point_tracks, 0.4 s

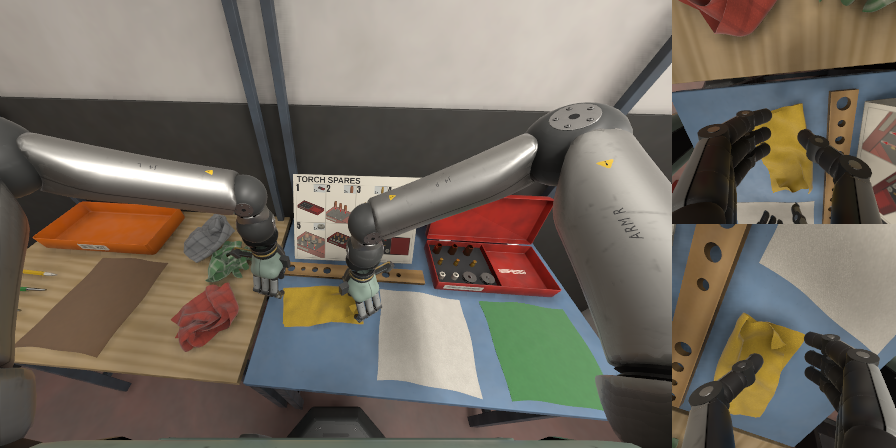R 60 216 625, 0 71 71, 51 61 -61, 47, tips 0 -33 145, 23 31 147, 0 32 147, -23 32 147. L -165 163 627, -1 70 71, 25 -69 68, 30, tips 0 25 145, 23 -23 147, 0 -23 147, -23 -23 147. Base. Head 0 45. Camera 672, 0 -70 -71
0: (359.5, 277.5, 0.540)
1: (349.6, 290.9, 0.645)
2: (363.5, 310.7, 0.604)
3: (0.000, -0.033, 0.145)
4: (0.023, 0.031, 0.147)
5: (0.000, 0.032, 0.147)
6: (-0.023, 0.032, 0.147)
10: (267.1, 255.8, 0.542)
11: (279.7, 273.7, 0.644)
12: (272.2, 289.2, 0.610)
13: (0.000, 0.025, 0.145)
14: (0.023, -0.023, 0.147)
15: (0.000, -0.023, 0.147)
16: (-0.023, -0.023, 0.147)
base: (0.000, 0.000, 0.000)
head: (0.000, 0.785)

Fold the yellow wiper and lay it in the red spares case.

0: (358.4, 280.2, 0.551)
1: (346.5, 294.3, 0.653)
2: (364.9, 310.4, 0.619)
3: (0.000, -0.034, 0.145)
5: (0.000, 0.032, 0.146)
10: (267.0, 255.7, 0.542)
11: (279.8, 273.6, 0.645)
12: (272.1, 289.3, 0.610)
13: (0.000, 0.025, 0.144)
14: (0.023, -0.022, 0.147)
